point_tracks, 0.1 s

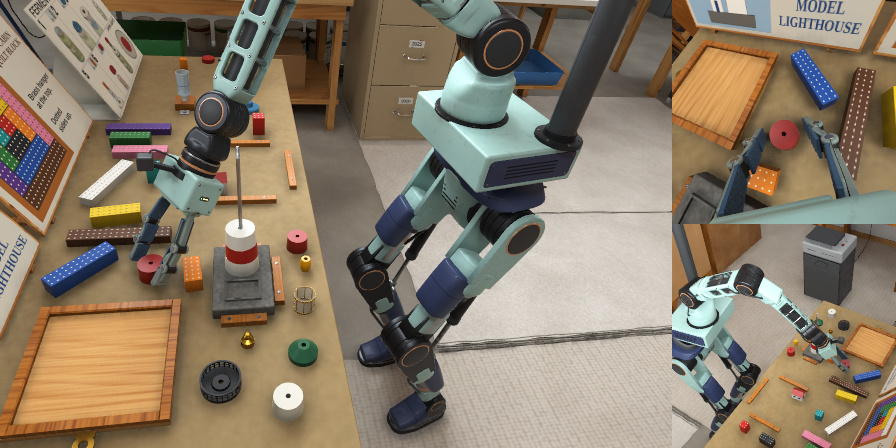R -317 65 842, -48 85 21, -68 -52 52, 65. Camera 644, 9 -77 -64
0: (179.4, 200.9, 0.817)
1: (162.4, 275.4, 0.820)
2: (138.1, 247.7, 0.864)

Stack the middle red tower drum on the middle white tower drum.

0: (179.4, 200.6, 0.817)
1: (157.9, 270.0, 0.827)
2: (142.2, 252.1, 0.856)
